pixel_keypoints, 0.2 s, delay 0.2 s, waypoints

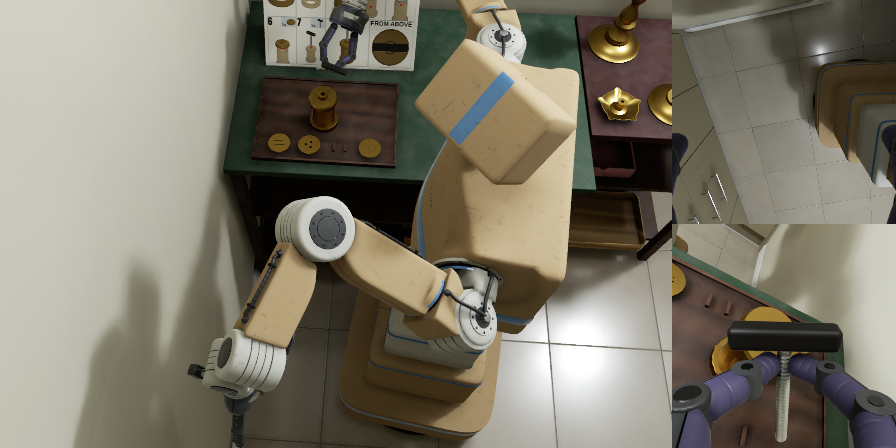R -10 -397 1594, -35 92 19, -85 -22 -48, 4, tips 0 -10 145, 0 10 146. L -149 307 1118, 1 44 90, 22 -88 43, 126, tips 0 75 146, 0 -74 147. Base. Camera 1432, -1 -44 -90

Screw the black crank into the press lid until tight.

R505200498492264464485261471t500512494i500482492 L405738500426700500403823500 B500500500
